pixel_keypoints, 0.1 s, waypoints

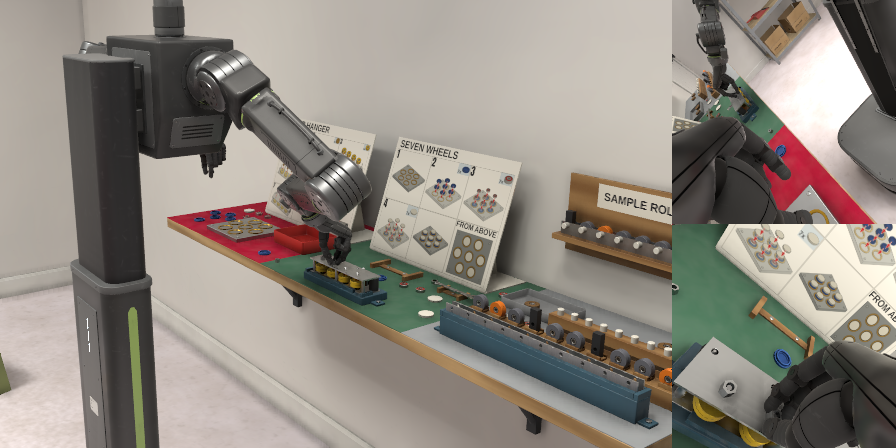R -4 81 1867, -1 96 27, 88 -12 46, 1, tips 13 31 104, 21 45 105, 5 44 105, -8 35 47, -18 35 43. L -347 -141 2234, -1 96 26, -47 -24 85, 18, tips 13 -18 104, 13 -61 106, 6 -37 62, -8 -34 55, -18 -33 50. Base. Camera 640, 1 -96 -27

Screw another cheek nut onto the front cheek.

R498476501494553502500551500t501506498i498496498m500498499r500501500l501499501 L371356500370419501376423498t500500500i500500500m500500500r500500499l500500500 B500499500
